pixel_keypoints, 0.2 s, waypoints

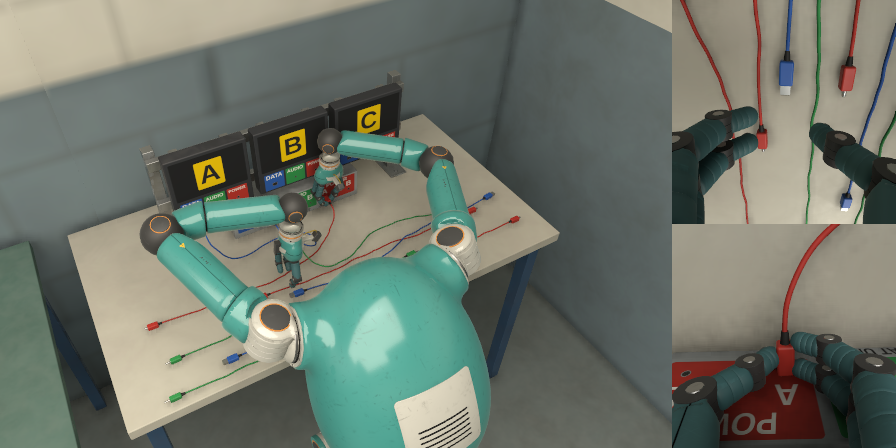R -25 -79 1820, -4 65 76, -86 36 -35, 7, tips 0 -11 145, 12 13 146, -12 13 146. L -124 133 1539, -9 73 68, 42 65 -64, 39, tips 0 28 146, 12 -28 147, -12 -28 146. Base. Camera 2087, -2 -71 -70

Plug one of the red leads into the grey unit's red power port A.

R491417505493456504487460506t500532479i500472485m500474487 L454526501456587499447561502t500500500i500500500m500500500 B500500500
